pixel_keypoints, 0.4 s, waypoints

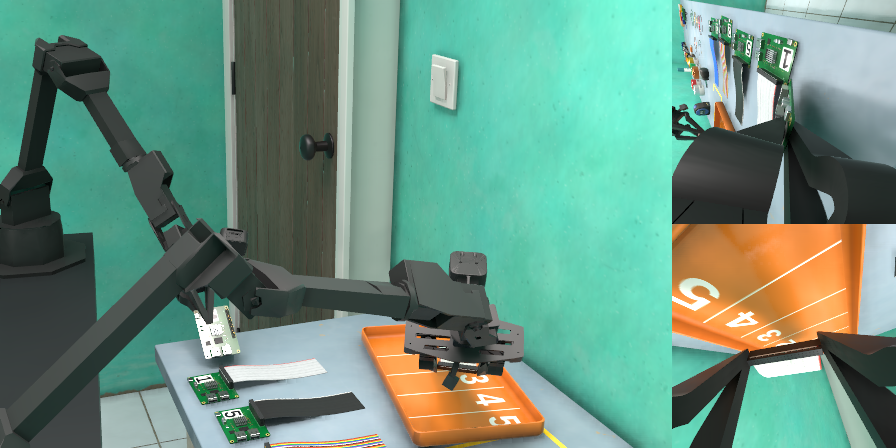R 166 194 1227, 4 47 88, -99 -7 8, 55. L -199 147 1412, 42 80 -43, -24 56 79, 0. Camera 644, 2 -95 -31

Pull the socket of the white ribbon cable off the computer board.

R626662499643713500596707499 L347547501372643499374636502
